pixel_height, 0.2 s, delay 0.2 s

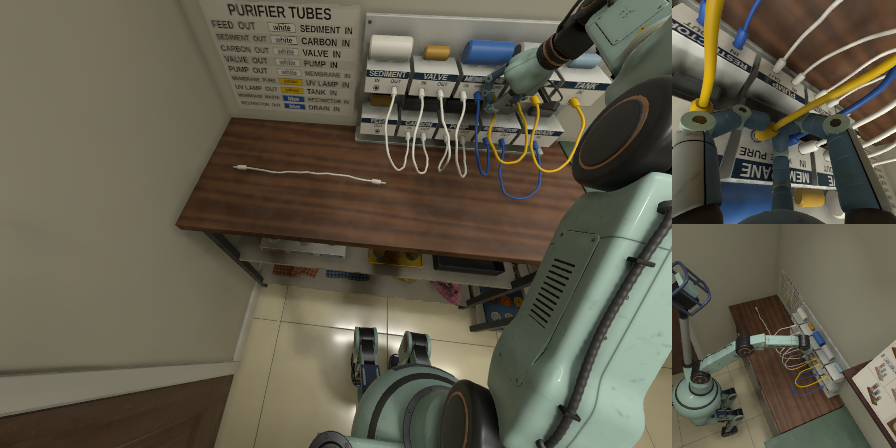R 402 372 581, -19 91 38, -98 -18 -7, 8, tips 0 -25 130, 5 -2 131, -5 -1 131. Base. Head 6 60. Camera 566, 0 87 50, 100 0 0

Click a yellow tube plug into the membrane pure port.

R483102192512491497512t500510495i479493479m522492480 B500500500 E500500
